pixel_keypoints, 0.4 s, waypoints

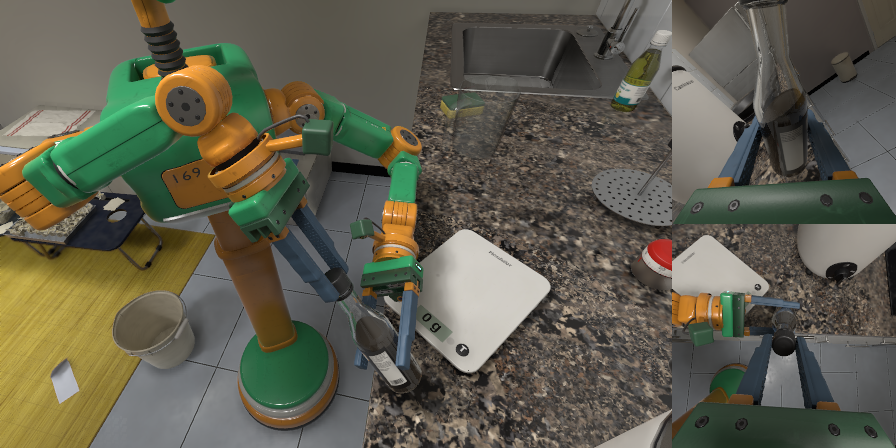R -4 62 412, 51 74 44, -29 63 -72, 30. L 58 171 460, -20 80 -57, -79 22 58, 50. Camera 1597, -5 -68 -73

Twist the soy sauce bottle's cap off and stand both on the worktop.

R434458501492577476500586519 L556573499526698495566697508
